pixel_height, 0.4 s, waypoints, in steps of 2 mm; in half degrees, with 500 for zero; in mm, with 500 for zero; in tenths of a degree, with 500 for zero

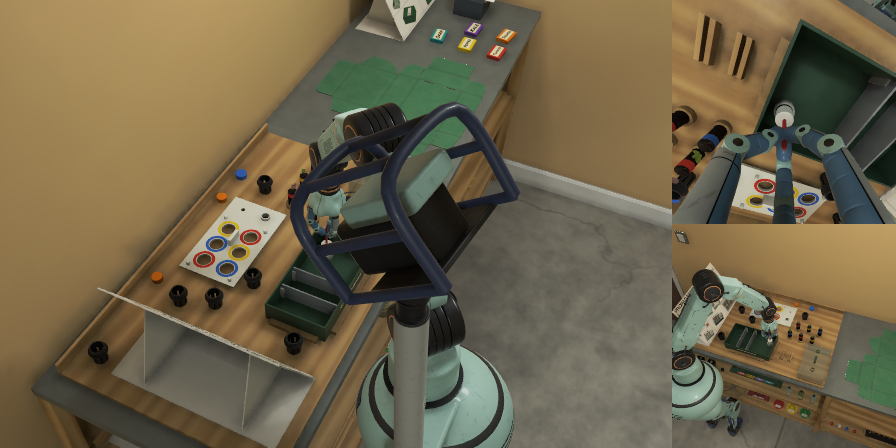R 3 1345 1261, 0 100 1, -52 0 -86, 1, tips 0 -7 146, 7 4 146, -9 5 146. Base. Camera 2313, 1 72 69, 100 -2 0

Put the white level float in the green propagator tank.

R326234476500500500499t500510495i487494492m513492492 B500500500
